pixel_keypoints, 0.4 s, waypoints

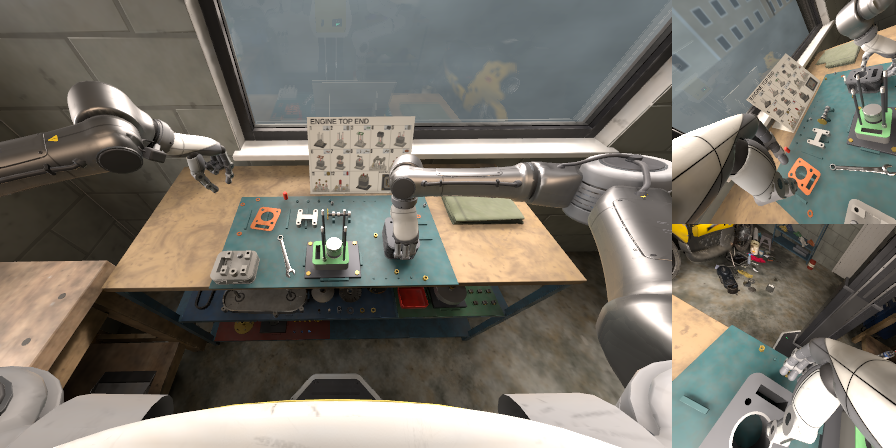R 211 49 697, 11 37 92, 0 93 -37, 68, tips 12 9 134, 25 93 135, 7 93 135, -11 94 131. L -290 -103 565, 0 64 77, -57 63 -52, 11, tips 15 -31 134, 17 -70 135, 7 -47 80, -11 -44 71. Base. Head 0 50. Camera 666, 0 -64 -77

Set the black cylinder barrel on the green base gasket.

R574511565565511554568549557t500500500i500500500m500500500r500500500 L363372500381442504389434497t500500500i500500500m500500499r500500500 B500500500
